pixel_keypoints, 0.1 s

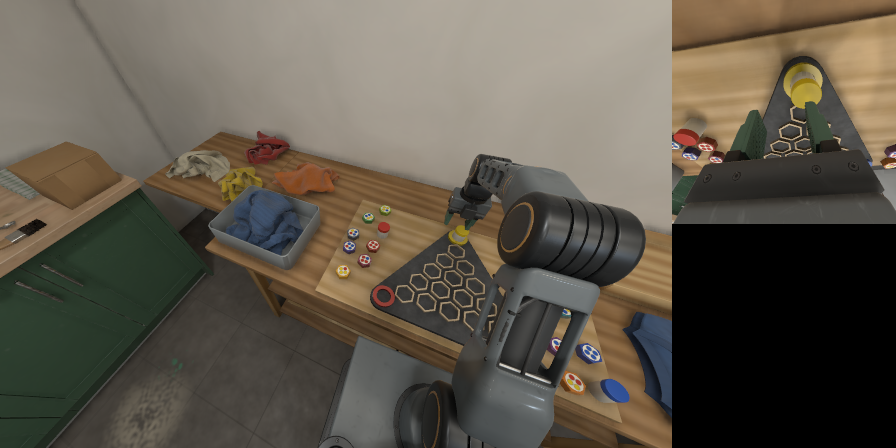R 379 -10 697, 0 65 76, 93 27 -23, 50. Base. Camera 635, 0 -65 -76

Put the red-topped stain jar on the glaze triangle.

R620444494591483496618494493 B500500500
